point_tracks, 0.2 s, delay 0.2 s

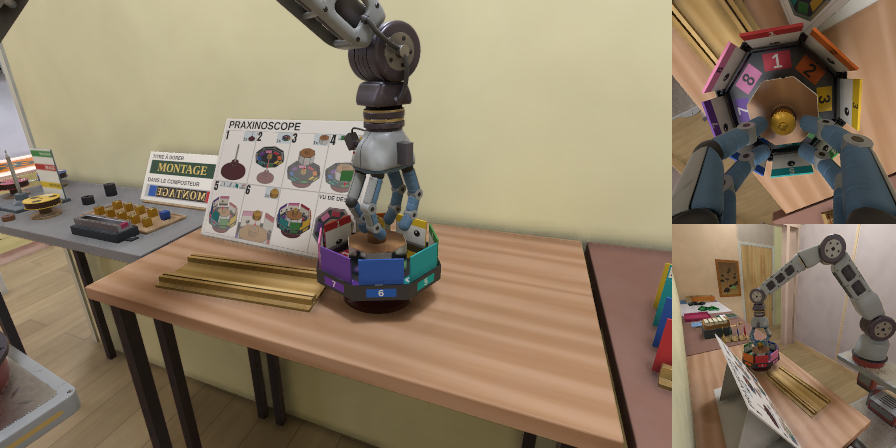R 78 -1 640, 5 93 37, 80 -26 54, 35, tips 19 -25 147, 18 25 147, -18 24 147, -18 -25 146. Base. Camera 380, -5 -93 -37
0: (383.1, 147.5, 0.595)
1: (370.9, 226.6, 0.625)
2: (395.8, 217.8, 0.654)
3: (0.019, -0.025, 0.147)
4: (0.018, 0.025, 0.147)
5: (-0.018, 0.024, 0.147)
6: (-0.018, -0.025, 0.146)
base: (0.000, 0.000, 0.000)

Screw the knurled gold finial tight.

0: (386.3, 145.2, 0.610)
1: (389.5, 224.4, 0.629)
2: (384.1, 212.6, 0.679)
3: (0.019, -0.026, 0.147)
4: (0.018, 0.026, 0.146)
5: (-0.018, 0.025, 0.147)
6: (-0.018, -0.024, 0.147)
